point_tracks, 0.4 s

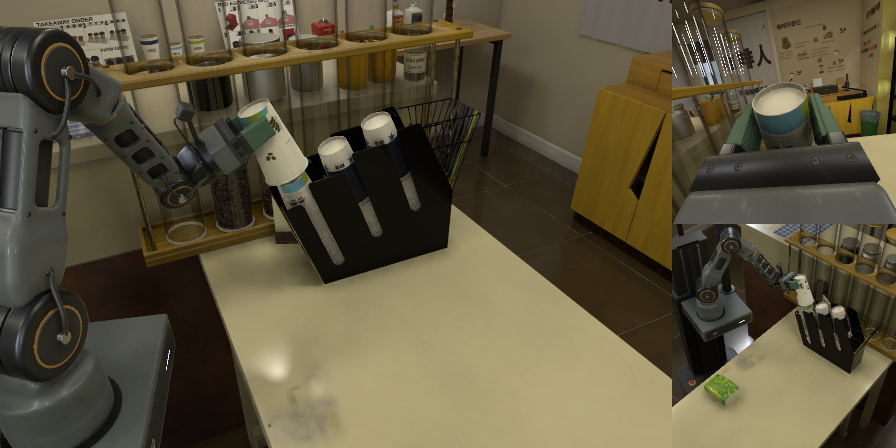R -137 -183 952, 81 -58 6, 40 48 -78, 58. Base. Camera 1567, -3 -84 -54
0: (203.0, 159.2, 0.946)
1: (252.2, 113.6, 0.983)
2: (264.9, 128.2, 0.922)
base: (0.000, 0.000, 0.000)

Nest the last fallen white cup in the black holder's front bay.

0: (216.6, 178.7, 0.973)
1: (264.1, 133.8, 1.010)
2: (277.0, 149.0, 0.950)
